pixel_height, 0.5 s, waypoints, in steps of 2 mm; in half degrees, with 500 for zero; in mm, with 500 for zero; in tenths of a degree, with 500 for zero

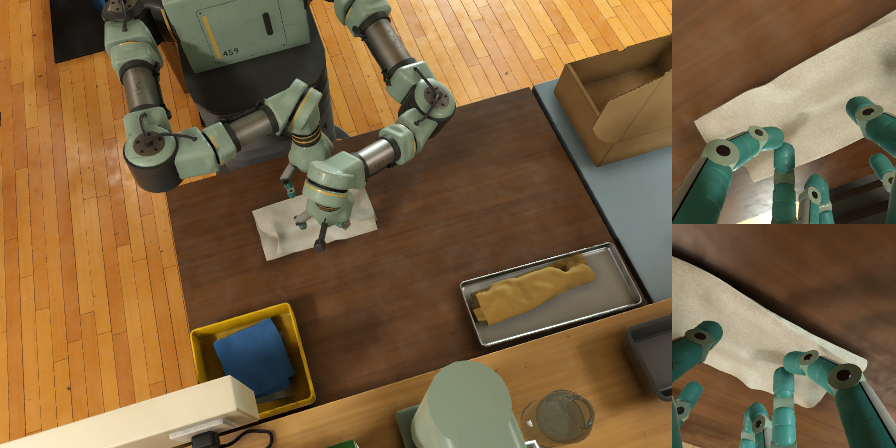R -118 1087 596, 6 98 -19, 96 -1 29, 37, tips 0 -63 147, 7 4 147, -8 4 147. L -91 1086 516, -6 98 20, -96 0 -29, 38, tips 0 64 147, 8 -4 147, -7 -4 147. Base. Camera 1953, -7 91 42, 100 7 0

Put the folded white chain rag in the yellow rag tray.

R321195408500500500499t500500499i499500500m501500500 L333226408500500500499t500500500i500500500m500500500 B500500500
